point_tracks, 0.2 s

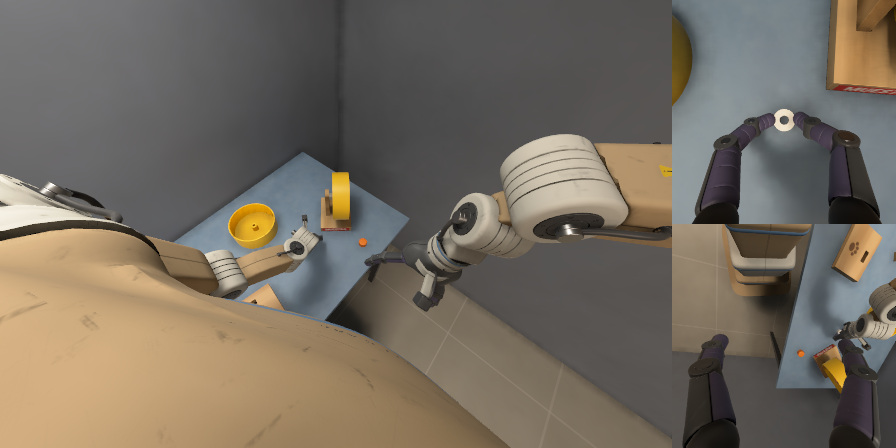R 132 118 462, -21 49 84, -84 -54 11, 126, tips 0 -74 146, 0 74 147. L -110 62 891, -7 5 100, 99 -12 8, 19, tips 0 19 146, 0 -17 146. Base. Camera 798, 0 -54 -84
0: (432.7, 259.6, 0.361)
1: (430.4, 300.7, 0.454)
2: (369.0, 260.7, 0.470)
3: (0.000, -0.074, 0.146)
4: (0.000, 0.074, 0.147)
10: (305.5, 239.3, 0.771)
11: (312.3, 237.9, 0.892)
12: (302.4, 239.1, 0.889)
13: (0.000, 0.019, 0.146)
14: (0.000, -0.017, 0.146)
base: (0.000, 0.000, 0.000)

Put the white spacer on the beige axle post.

0: (432.7, 259.7, 0.361)
1: (430.5, 300.8, 0.454)
2: (369.0, 260.8, 0.470)
10: (305.5, 238.8, 0.769)
11: (310.4, 237.7, 0.889)
12: (304.1, 238.5, 0.887)
13: (0.000, 0.013, 0.144)
14: (0.000, -0.010, 0.144)
